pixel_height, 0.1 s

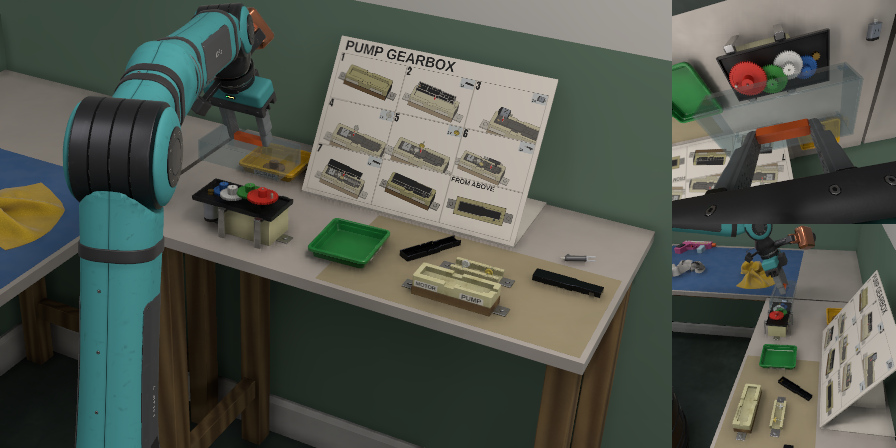R -121 809 1747, 16 93 32, -89 0 45, 55. Camera 986, 2 49 87, 100 -3 0

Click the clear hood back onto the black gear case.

R242154142499500500490
